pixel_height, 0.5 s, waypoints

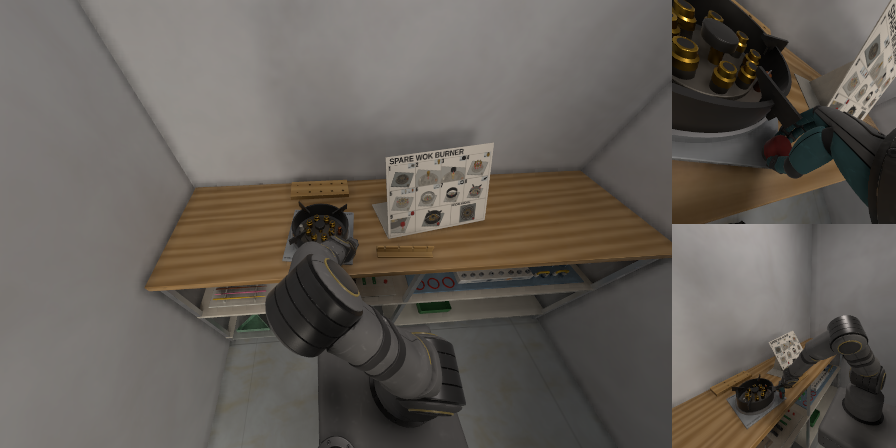R 42 662 419, -3 100 4, 55 -2 83, 22, tips 12 22 104, 20 57 105, 5 57 104. Base. Camera 694, 0 76 65, 100 0 0

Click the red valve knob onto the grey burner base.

R347255029499500500485t505531487i498484495m500485494 B500500500
